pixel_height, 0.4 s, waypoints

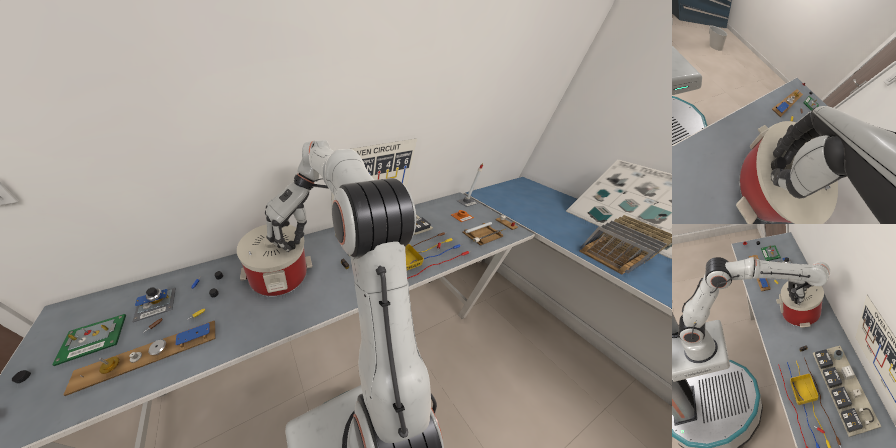R -149 505 554, 1 100 -1, -81 0 -59, 18, tips 21 46 177, 34 85 179, 9 84 178, -14 57 87, -29 57 79. Camera 682, 0 61 79, 100 0 0

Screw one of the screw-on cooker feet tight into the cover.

R290242176501557499485t503518495i498491497m499493497r499501495l500501496
